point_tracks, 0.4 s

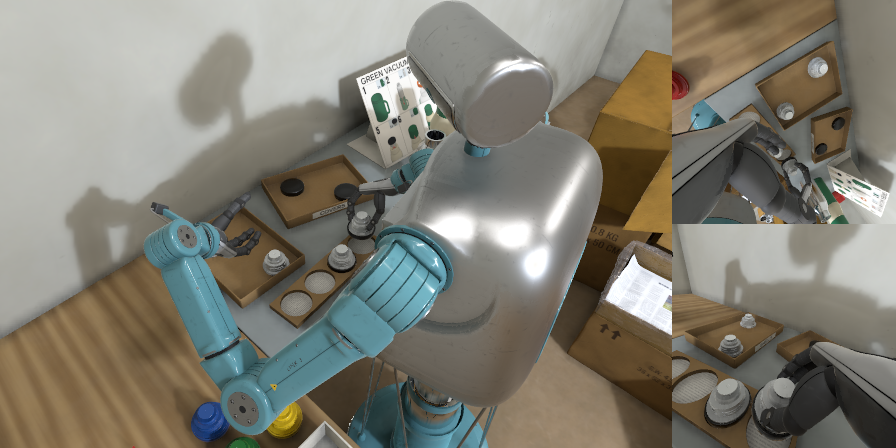R 66 -9 1226, -32 89 33, -78 -44 44, 43, tips 17 17 124, 21 74 125, 3 76 125. L -180 -14 963, 51 -60 61, 0 -71 -70, 86, tips 15 4 124, 21 -97 125, 4 -97 126. Base. Camera 1796, -1 -72 -70
0: (375.9, 177.4, 1.186)
1: (369.9, 224.9, 1.212)
2: (350.5, 214.4, 1.240)
3: (0.017, 0.017, 0.124)
4: (0.021, 0.074, 0.125)
5: (0.003, 0.076, 0.125)
10: (208.2, 253.4, 0.889)
11: (244.1, 196.6, 0.926)
12: (251.0, 234.0, 1.000)
13: (0.015, 0.004, 0.124)
14: (0.021, -0.097, 0.125)
15: (0.004, -0.097, 0.126)
base: (0.000, 0.000, 0.000)

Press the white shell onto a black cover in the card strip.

0: (376.6, 183.1, 1.194)
1: (368.2, 228.9, 1.222)
2: (353.6, 220.9, 1.243)
3: (0.018, 0.050, 0.115)
4: (0.020, 0.055, 0.120)
5: (0.004, 0.064, 0.122)
15: (0.004, -0.098, 0.125)
